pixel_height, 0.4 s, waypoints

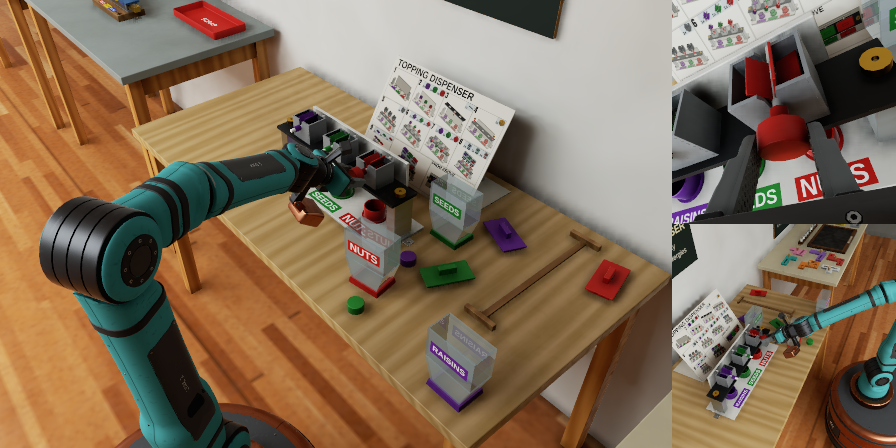R 12 836 1179, 56 55 62, 59 26 -77, 39. Base. Camera 1000, -2 64 77, 100 4 0

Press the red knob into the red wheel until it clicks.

R353175164500499500515 B500500500
